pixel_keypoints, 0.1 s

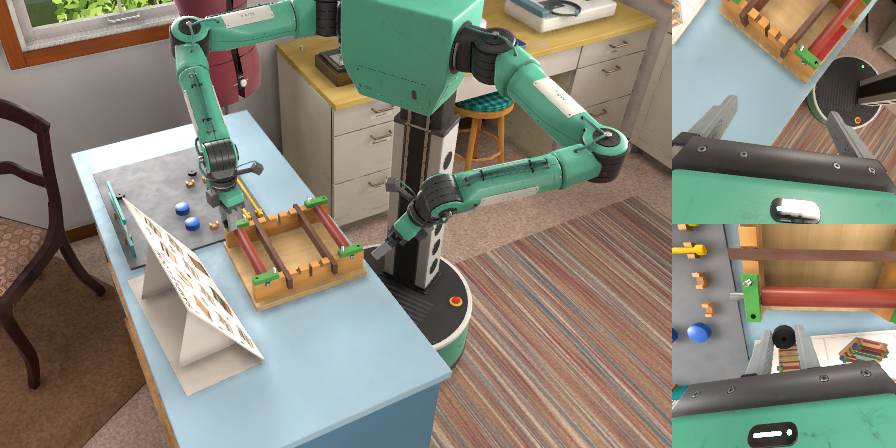R -276 -5 1735, 0 76 66, 59 53 -61, 27. L 127 34 1545, -43 45 78, 57 -54 62, 110. Base. Camera 1267, 0 -76 -65

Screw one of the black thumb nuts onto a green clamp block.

R401455481402508477408514487 L581485501568498501539545501 B500500500
